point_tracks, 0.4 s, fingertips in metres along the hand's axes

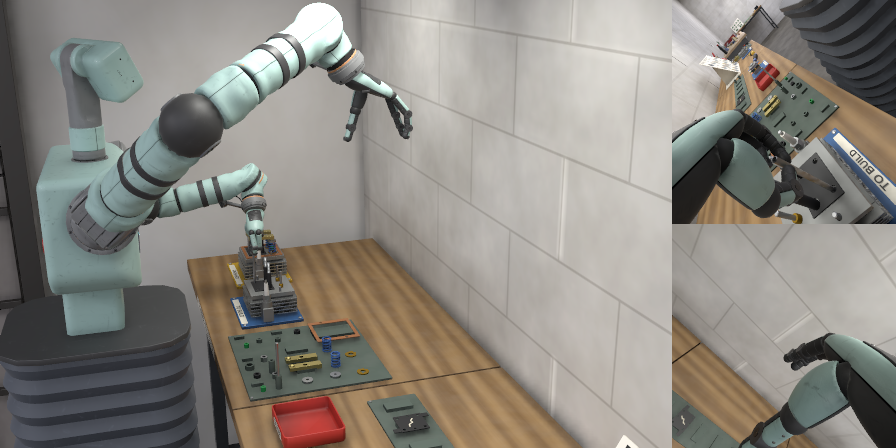R 69 -154 1434, 3 95 30, 97 -10 22, 81, tips 13 -10 103, 18 89 104, 3 90 105. L -210 79 2156, 1 97 23, -27 -22 94, 0, tips 14 -30 91, 16 -45 92, 5 -37 57. Base. Camera 1756, -3 -95 -30
0: (374.2, 61.8, 1.398)
1: (346.8, 135.0, 1.423)
2: (403.3, 130.6, 1.446)
3 thumb: (0.013, -0.010, 0.103)
4 index: (0.018, 0.089, 0.104)
5 middle: (0.003, 0.090, 0.105)
10: (251.6, 208.1, 2.128)
11: (252.7, 252.8, 2.166)
12: (254.0, 254.8, 2.147)
13 thumb: (0.014, -0.030, 0.091)
14 index: (0.016, -0.045, 0.092)
15 middle: (0.005, -0.037, 0.057)
base: (0.000, 0.000, 0.000)

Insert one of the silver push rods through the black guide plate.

0: (374.1, 61.8, 1.398)
1: (346.7, 135.1, 1.423)
2: (403.3, 130.5, 1.445)
10: (251.9, 217.1, 2.135)
11: (253.0, 261.4, 2.172)
12: (254.4, 263.5, 2.153)
13 thumb: (0.015, -0.032, 0.090)
14 index: (0.017, -0.042, 0.091)
15 middle: (0.005, -0.037, 0.058)
